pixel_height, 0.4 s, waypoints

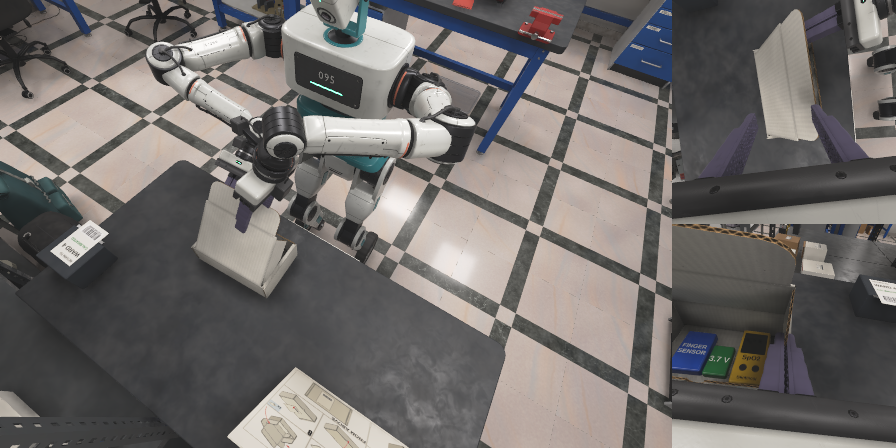R -279 743 472, -43 48 -77, -87 1 49, 2. L -144 590 380, -33 94 4, 49 13 86, 75. Base. Camera 847, 5 85 52, 100 -6 0

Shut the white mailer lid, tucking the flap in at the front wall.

R216214104499500500499 L236204258511499488500 B500500500
